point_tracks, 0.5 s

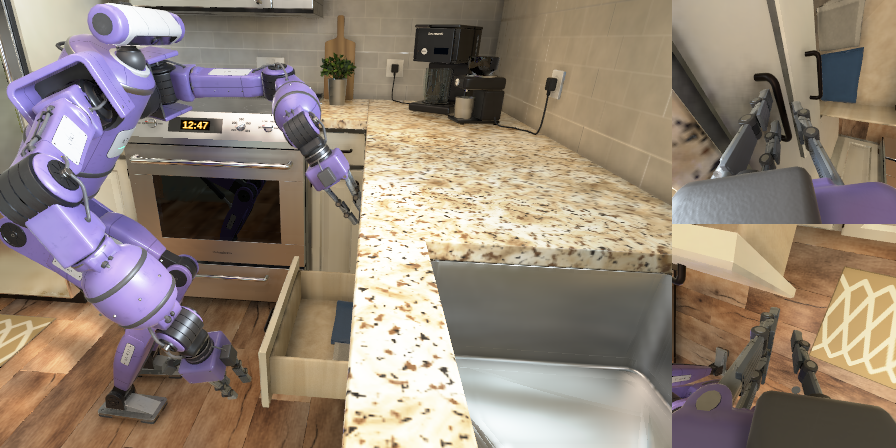R -243 376 969, 24 70 67, -1 69 -72, 25. L 55 -27 1047, 55 78 30, -83 48 29, 25. Camera 1198, 2 -91 -41
0: (208.0, 359.5, 0.888)
1: (232.6, 375.1, 0.985)
2: (228.9, 394.0, 0.952)
10: (330.5, 173.5, 1.011)
11: (349.5, 216.7, 1.053)
12: (364.7, 207.9, 1.040)

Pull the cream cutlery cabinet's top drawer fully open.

0: (199.2, 366.0, 0.902)
1: (229.4, 377.1, 1.000)
2: (230.2, 395.0, 0.967)
10: (333.4, 177.4, 1.015)
11: (356.5, 217.9, 1.054)
12: (363.2, 214.0, 1.048)
